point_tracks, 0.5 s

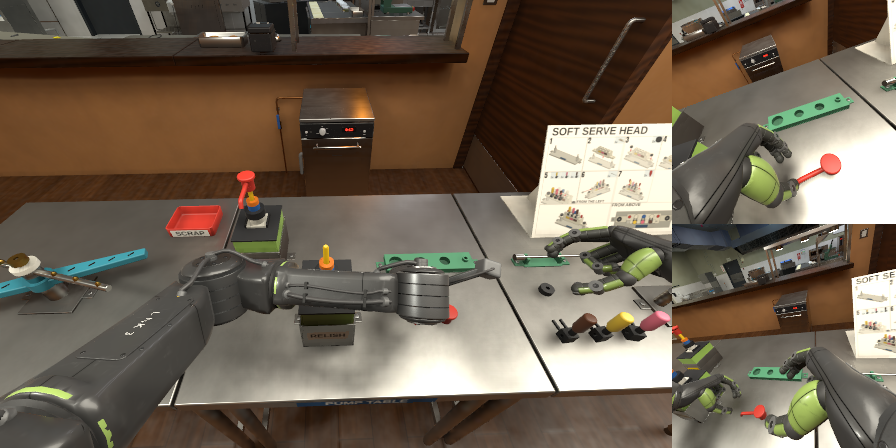R 374 70 455, -77 44 47, 6 -68 73, 61, tips 15 9 124, 23 85 125, 6 85 125, -10 40 66, -21 39 59. L 169 156 569, 32 70 64, 17 62 -76, 30, tips 15 -24 124, 23 -69 126, 6 -69 125, -10 -40 66, -22 -39 59. Base. Head 6 44. Camera 1434, 0 -72 -69
0: (664.8, 235.4, 0.399)
1: (581.4, 287.8, 0.426)
2: (554.0, 247.6, 0.485)
3: (0.015, 0.009, 0.124)
4: (0.023, 0.085, 0.125)
5: (0.006, 0.085, 0.125)
6: (-0.010, 0.040, 0.066)
7: (-0.021, 0.039, 0.059)
10: (410.0, 264.6, 0.492)
11: (423.9, 311.3, 0.549)
12: (413.9, 290.4, 0.588)
13: (0.015, -0.024, 0.124)
14: (0.023, -0.069, 0.126)
15: (0.006, -0.069, 0.125)
16: (-0.010, -0.040, 0.066)
17: (-0.022, -0.039, 0.059)
base: (0.000, 0.000, 0.000)
head: (0.099, 0.761)

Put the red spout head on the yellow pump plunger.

0: (581.3, 220.5, 0.448)
1: (519.4, 275.0, 0.491)
2: (503.4, 244.7, 0.544)
3: (0.015, 0.015, 0.124)
4: (0.023, 0.081, 0.125)
5: (0.006, 0.080, 0.125)
6: (-0.010, 0.039, 0.066)
10: (382.6, 196.7, 0.454)
11: (406.9, 251.4, 0.512)
12: (397.3, 232.9, 0.550)
13: (0.016, -0.023, 0.124)
17: (-0.021, -0.039, 0.059)
